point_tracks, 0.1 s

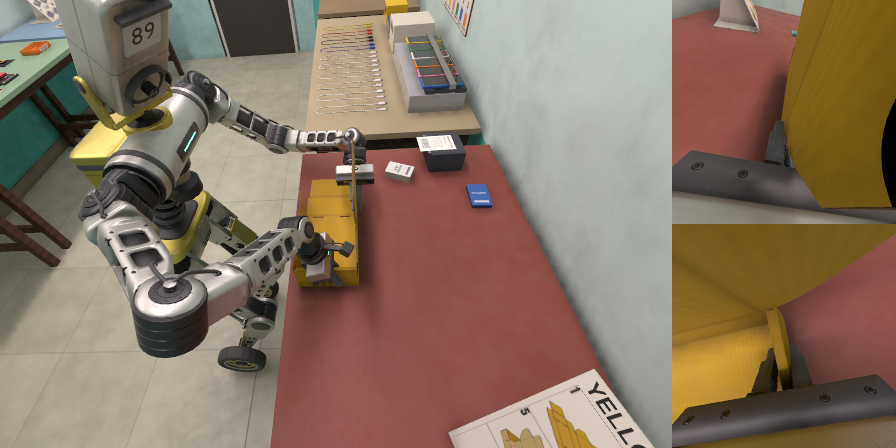R 6 135 798, 42 57 70, -2 78 -63, 17. L 58 -50 917, 2 98 -21, -100 4 9, 3. Base. Camera 731, -7 -64 -77
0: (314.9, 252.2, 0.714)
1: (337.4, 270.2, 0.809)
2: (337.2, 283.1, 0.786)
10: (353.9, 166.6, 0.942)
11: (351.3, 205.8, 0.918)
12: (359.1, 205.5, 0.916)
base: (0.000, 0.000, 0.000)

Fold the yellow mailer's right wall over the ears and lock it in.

0: (314.9, 252.4, 0.716)
1: (337.1, 273.8, 0.806)
2: (336.9, 280.8, 0.793)
10: (354.2, 166.1, 0.942)
11: (352.1, 205.4, 0.919)
12: (359.0, 205.1, 0.917)
